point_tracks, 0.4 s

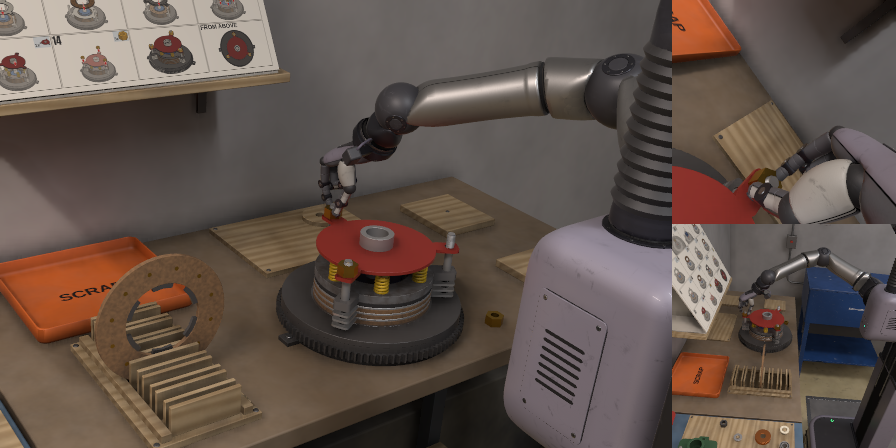R 1 -28 1369, -7 91 41, -67 -35 66, 6, tips 24 28 103, 12 55 105, 5 38 53, -8 35 48. Base. Camera 676, 8 -91 -41
0: (341.7, 127.8, 1.319)
1: (341.5, 207.3, 1.360)
2: (329.9, 201.4, 1.377)
3: (0.024, 0.028, 0.103)
4: (0.012, 0.055, 0.105)
5: (0.005, 0.038, 0.053)
6: (-0.008, 0.035, 0.048)
base: (0.000, 0.000, 0.000)

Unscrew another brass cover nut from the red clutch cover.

0: (340.2, 128.0, 1.316)
1: (339.8, 205.7, 1.364)
2: (326.9, 203.3, 1.368)
3: (0.023, 0.030, 0.103)
4: (0.012, 0.052, 0.104)
5: (0.005, 0.038, 0.052)
6: (-0.008, 0.035, 0.047)
base: (0.000, 0.000, 0.001)
